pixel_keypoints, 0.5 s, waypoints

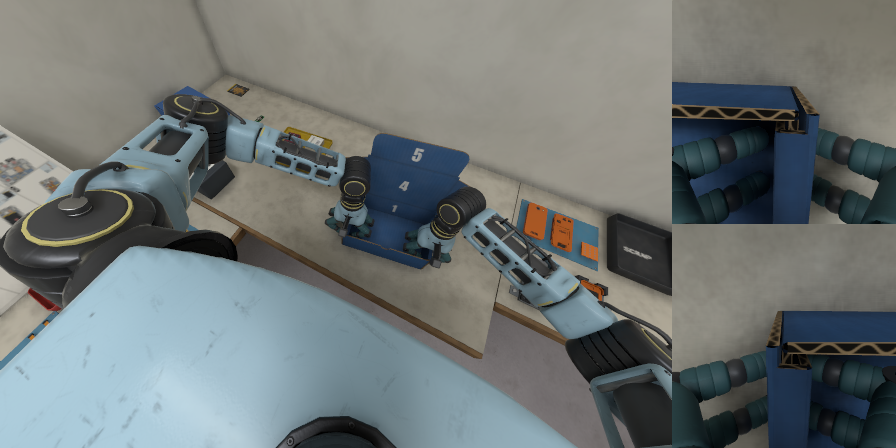R 244 85 636, -3 54 84, -95 -27 14, 7, tips 19 -11 109, 19 12 109, -19 11 108, -19 -12 110. L 37 21 667, -2 55 83, -95 -26 15, 19, tips 19 18 109, 19 -18 109, -19 -18 110, -19 18 109. Base. Head 29 63. Camera 601, 0 -46 -89

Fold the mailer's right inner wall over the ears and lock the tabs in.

R599513524590549516575543519t500493500i500506500m500509501r500493500 L515474514503507511519515510t500500500i500500500m500489508r500500500 B500500500
